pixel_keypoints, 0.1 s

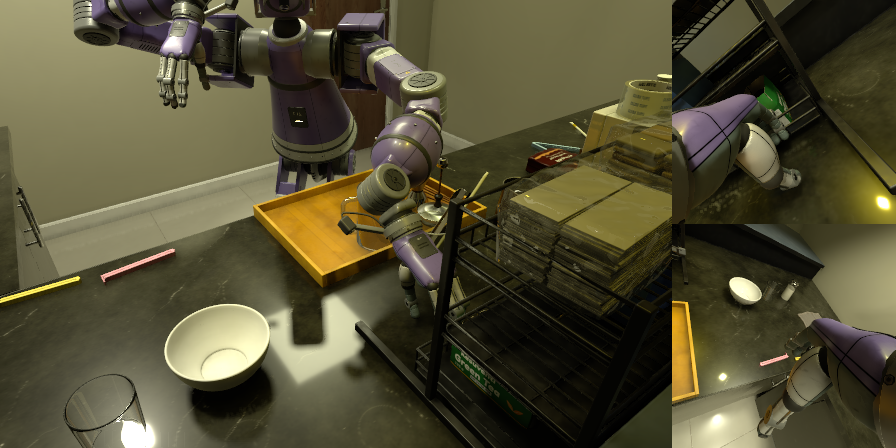R -295 -271 944, 2 85 53, -21 52 -82, 96, tips 15 -12 123, 21 106 124, 4 106 125, -13 107 122. L 148 152 732, 14 92 36, -52 -23 82, 47, tips 15 -16 124, 21 -78 126, 4 -78 125, -12 -78 122. Camera 560, -2 -85 -53

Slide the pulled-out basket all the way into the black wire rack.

R346211500 L590544489581633492612660484t500500500i500500500m500490500r500500500
